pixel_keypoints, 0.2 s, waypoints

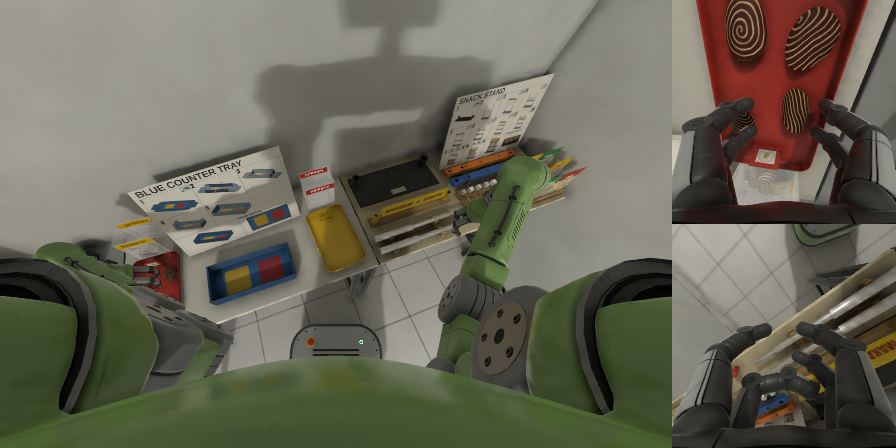R 399 18 737, 0 47 88, -96 -23 12, 26, tips 18 -21 146, 18 22 146, -18 17 145, -18 22 97. L -620 200 779, 7 44 89, -91 39 -12, 71, tips 19 46 147, 18 -41 146, -18 -41 147, -18 41 147. Base. Head 0 62. Camera 819, 0 -47 -88

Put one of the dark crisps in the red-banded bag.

R650476500634509501622504499t500500500i500499501m501500500r500500500 L276580514302598520325582507t500498500i500498500m500497500r500503500 B500500500
